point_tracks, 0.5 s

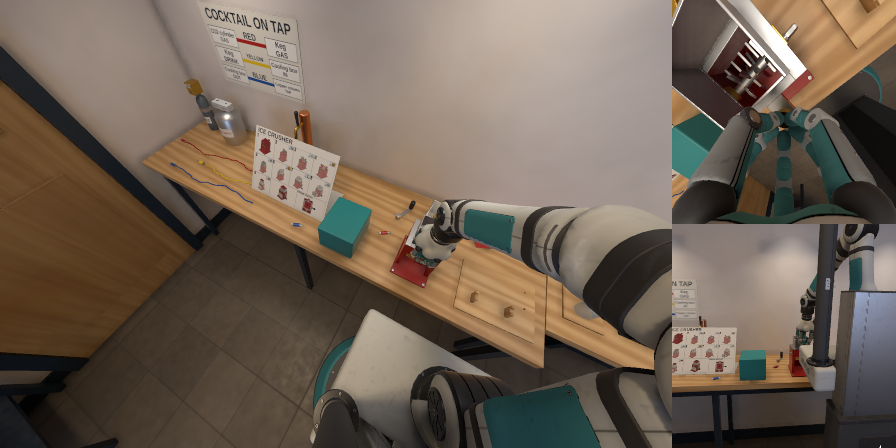R 278 93 700, 7 44 90, -60 74 -31, 12, tips 0 -14 147, 13 -4 147, 8 11 147, -8 11 147, -14 -5 147. Base. Camera 840, 0 -55 -83
0: (437.0, 238.4, 0.592)
1: (426.5, 248.7, 0.705)
2: (421.6, 256.8, 0.695)
3: (0.000, -0.014, 0.147)
4: (0.013, -0.004, 0.147)
5: (0.008, 0.011, 0.147)
6: (-0.008, 0.011, 0.147)
7: (-0.014, -0.005, 0.147)
base: (0.000, 0.000, 0.000)

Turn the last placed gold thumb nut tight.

0: (435.5, 240.4, 0.601)
1: (424.9, 250.1, 0.714)
2: (421.0, 258.5, 0.703)
5: (0.008, 0.012, 0.146)
6: (-0.008, 0.011, 0.146)
7: (-0.014, -0.004, 0.147)
